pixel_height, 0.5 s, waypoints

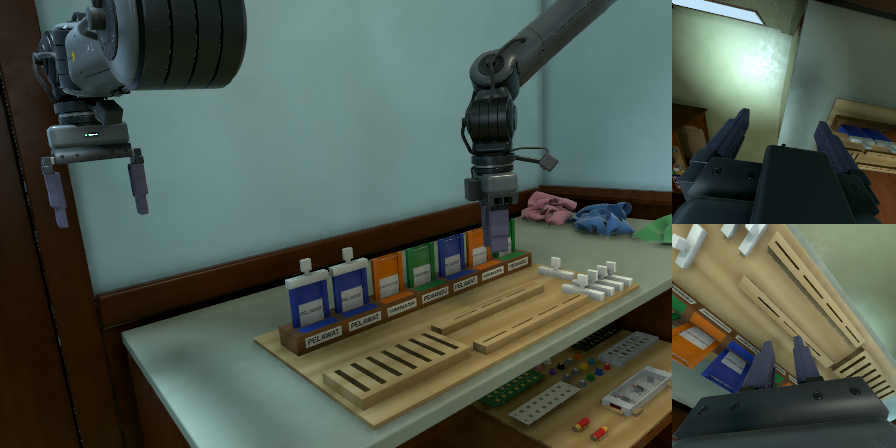R 257 222 814, 0 100 0, 0 0 -100, 28. L -341 90 677, 0 100 0, 82 0 57, 94. Base. Camera 349, -2 20 98, 100 9 0

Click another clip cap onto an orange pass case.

R582262069500431501500 L103211259 B500500500
